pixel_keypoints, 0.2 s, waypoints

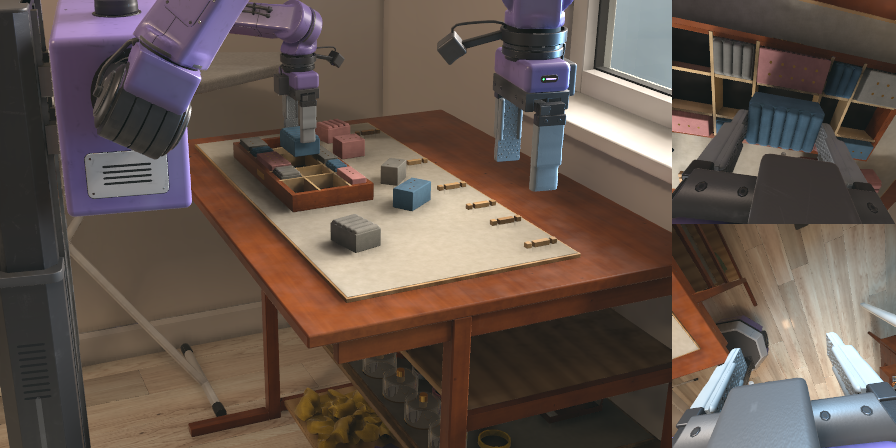R 209 -67 1127, 1 93 37, 22 36 -91, 94. L -72 -185 2003, 0 93 37, -39 -34 85, 80. Base. Camera 679, -1 -93 -37

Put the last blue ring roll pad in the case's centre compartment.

R693250500 L462273501455352499471371503 B500500500
